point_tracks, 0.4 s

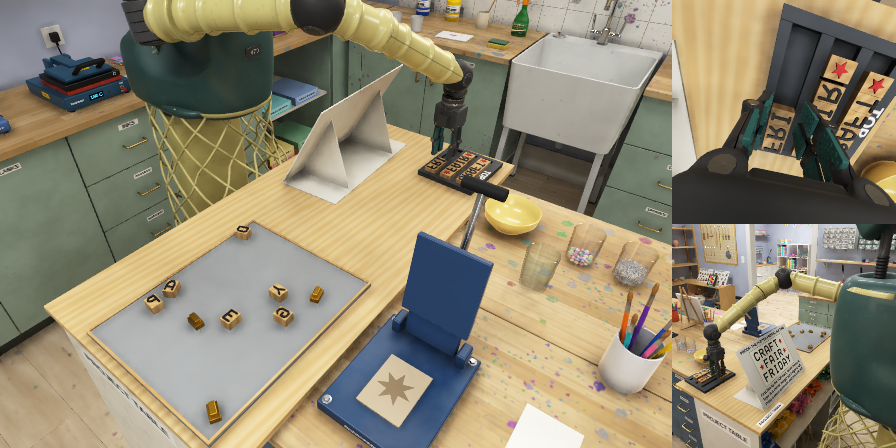R 332 -227 1435, 0 79 62, 75 41 -52, 38. Base. Camera 770, 0 -79 -62
0: (449.7, 112.1, 1.361)
1: (435.5, 145.6, 1.450)
2: (452.0, 151.8, 1.420)
base: (0.000, 0.000, 0.000)

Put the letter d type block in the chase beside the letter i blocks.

0: (446.9, 107.7, 1.322)
1: (432.1, 141.4, 1.416)
2: (449.9, 149.8, 1.376)
